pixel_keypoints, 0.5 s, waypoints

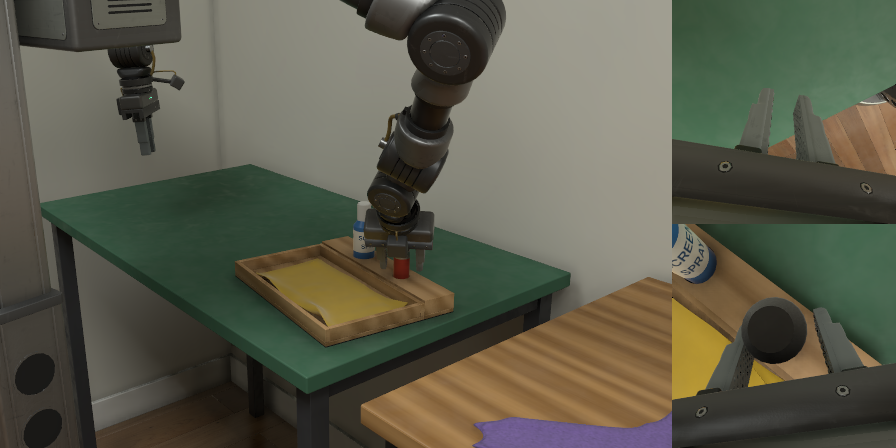R 114 66 1363, 10 60 80, 98 5 -17, 51. L -405 -163 1690, 9 95 31, -9 32 -94, 20. Base. Camera 553, -1 -95 -32

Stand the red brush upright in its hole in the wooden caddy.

R557448422 L303303500 B500500500
